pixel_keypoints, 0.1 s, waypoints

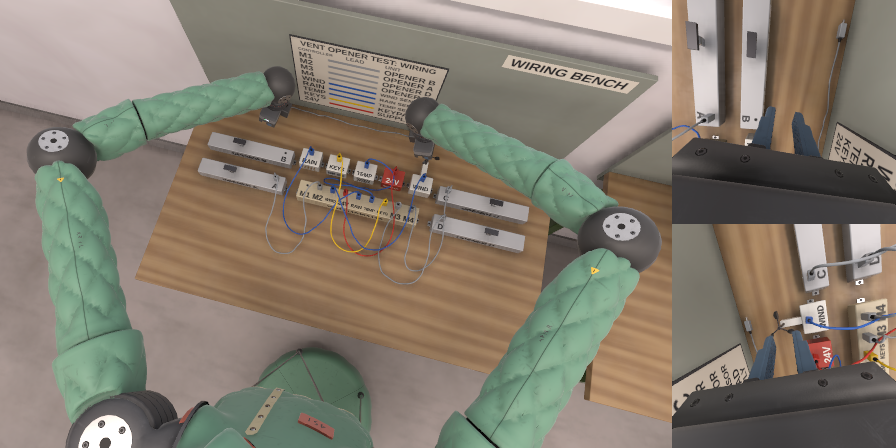R 269 -212 1210, 27 24 93, -24 95 -18, 25. L -189 -316 1249, -21 15 97, 36 -91 22, 25. Base. Camera 1265, 0 -28 -96

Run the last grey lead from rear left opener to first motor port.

R574351513588360509584399503 L432297516429302514418335508 B500500499
